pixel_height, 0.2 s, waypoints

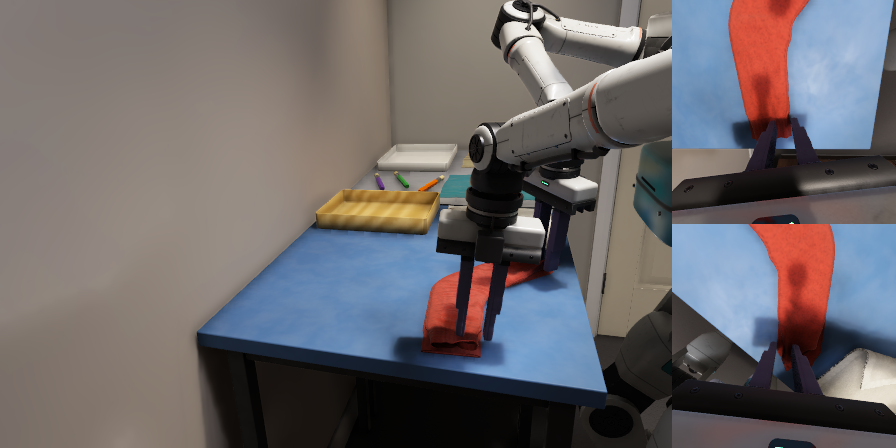R 353 386 799, -3 99 10, -31 -10 94, 26. L 170 385 590, -9 100 3, 96 10 -24, 26. Base. Camera 416, -3 34 94, 100 7 0

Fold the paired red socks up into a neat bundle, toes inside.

R543242056499502500500 L484309052500498501500 B500500500
